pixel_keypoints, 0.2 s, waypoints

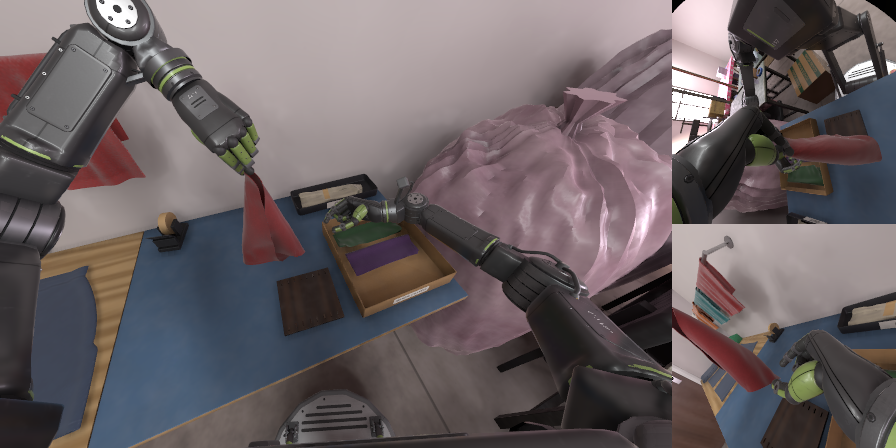R -10 -1 599, -80 57 -20, -57 -59 57, 12, tips 15 27 124, 15 66 126, 6 44 74, -10 40 66, -21 39 59. L -164 -95 404, 21 47 86, -68 -56 47, 0, tips 8 -50 122, 19 -38 121, 6 -46 63, -10 -43 56, -22 -41 51. Base. Head -3 46. Camera 1426, 0 -69 -72

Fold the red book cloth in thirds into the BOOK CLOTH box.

R529462501500506497491492505t500499500i500500500m500500500r500500500l500500500 L357335497407419497412427495t509488496i502506497m500501500r500500500l500500500 B500500500 E500500
